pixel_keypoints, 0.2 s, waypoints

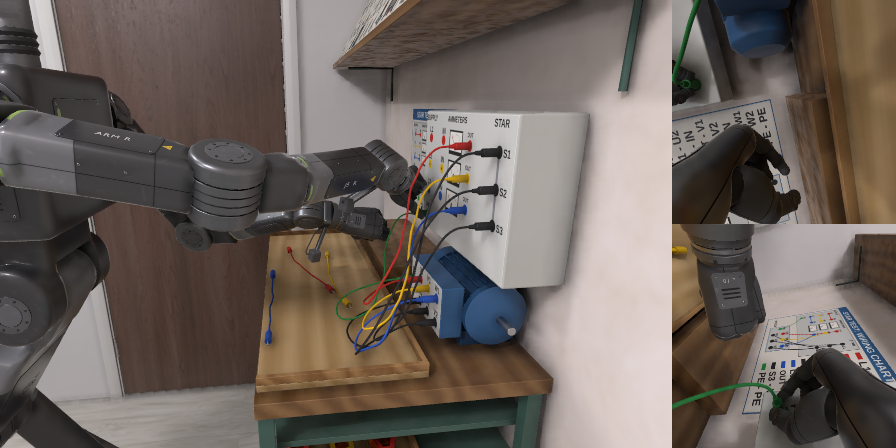R 182 -29 912, 65 61 46, -12 -51 85, 0, tips 17 37 124, 16 57 125, 6 45 62, -10 43 56, -22 41 51. L 107 37 1071, 39 26 88, -91 -4 41, 9, tips 15 -30 125, 15 -64 125, 6 -44 74, -10 -41 66, -21 -39 60. Base. Camera 418, -1 -96 -28

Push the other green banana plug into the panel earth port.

R550425500583483500581476500t501510497i502490497m500500500r500499500l500500500 L524502500534519502547520499t500500500i501500500m500500500r500500500l500500500 B500500500
